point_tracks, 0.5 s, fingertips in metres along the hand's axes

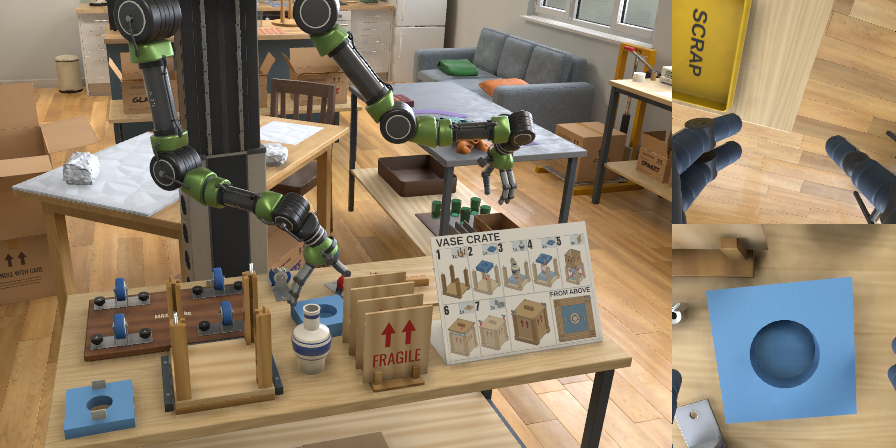R -31 181 1759, 5 98 21, -93 13 -34, 126, tips 0 -85 140, 12 84 141, -12 84 141. L 481 -89 2097, -2 92 40, -43 -37 82, 63, tips 0 40 146, 12 -39 146, -12 -39 146. Base. Camera 952, 2 -92 -40
0: (320.0, 248.9, 1.733)
1: (349.6, 290.2, 1.784)
2: (295.4, 299.7, 1.734)
3 thumb: (0.000, -0.085, 0.140)
4 index: (0.012, 0.084, 0.141)
5 middle: (-0.012, 0.084, 0.141)
10: (499.5, 155.4, 2.049)
11: (486.5, 189.0, 2.131)
12: (503.6, 198.2, 2.063)
13 thumb: (0.000, 0.040, 0.146)
14 index: (0.012, -0.039, 0.146)
15 middle: (-0.012, -0.039, 0.146)
base: (0.000, 0.000, 0.000)

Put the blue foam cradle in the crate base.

0: (319.6, 266.0, 1.752)
1: (349.4, 306.2, 1.802)
2: (295.5, 316.4, 1.753)
10: (499.6, 155.4, 2.049)
11: (486.5, 189.0, 2.131)
12: (503.8, 198.3, 2.063)
13 thumb: (0.000, 0.041, 0.145)
14 index: (0.012, -0.040, 0.146)
15 middle: (-0.012, -0.040, 0.146)
